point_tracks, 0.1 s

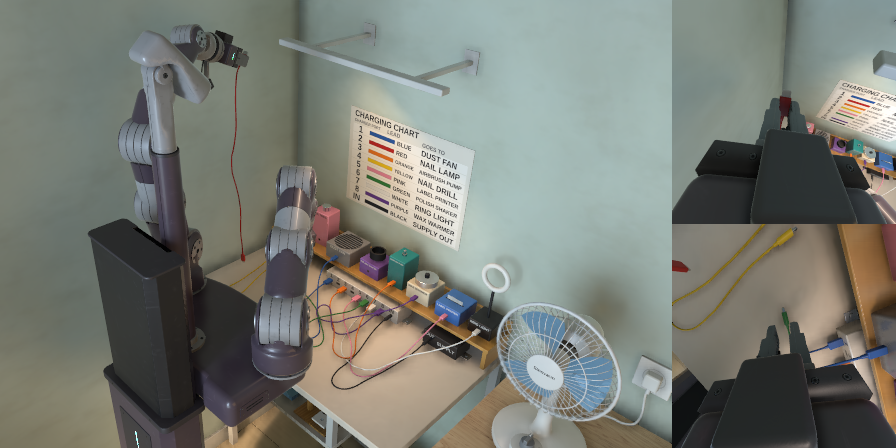R -126 113 1890, -17 71 68, 85 -24 46, 19. L -246 -422 1631, 38 -4 93, 87 36 -34, 15. Base. Camera 1154, 4 -86 -51
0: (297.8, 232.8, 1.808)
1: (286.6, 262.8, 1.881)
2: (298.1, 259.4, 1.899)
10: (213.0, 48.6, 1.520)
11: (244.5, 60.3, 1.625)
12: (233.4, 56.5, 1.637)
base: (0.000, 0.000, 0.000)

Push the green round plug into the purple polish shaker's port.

0: (298.0, 235.9, 1.814)
1: (286.8, 265.8, 1.887)
2: (298.2, 262.3, 1.905)
10: (212.9, 48.6, 1.520)
11: (242.1, 59.5, 1.628)
12: (235.7, 57.3, 1.634)
